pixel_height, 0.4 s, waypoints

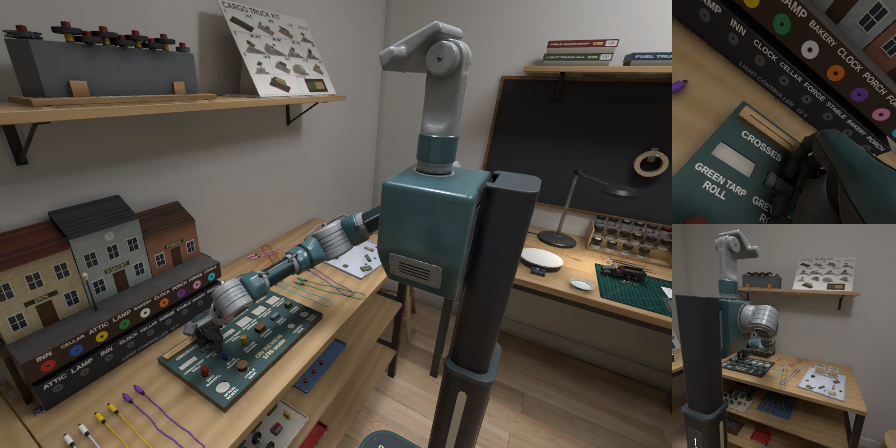R -322 663 670, 0 100 1, -83 0 55, 11, tips 17 29 107, 17 65 108, 7 44 72, -10 41 62, -22 40 56. Base. Camera 680, 1 40 91, 100 -2 0

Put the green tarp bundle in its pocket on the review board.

R208346019500500500501t500500500i500499500m500500502r500499503l500499504 B500500500
